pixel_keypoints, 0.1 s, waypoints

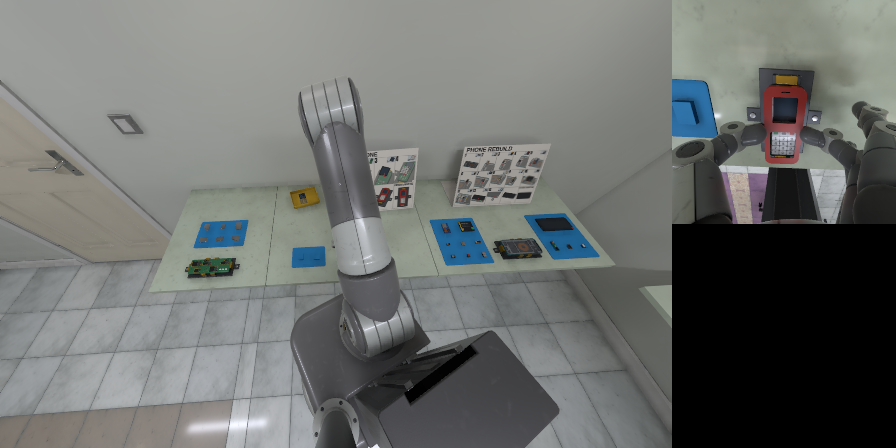R 66 110 981, 0 57 82, 100 -5 4, 39, tips 0 -33 158, 30 94 176, 0 29 161, -30 94 176. Base. Head -28 55. Camera 916, 0 -57 -82

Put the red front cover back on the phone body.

R516514501509537501519535501t500506497i500500500m500491497r500501500 B501500499 E502501
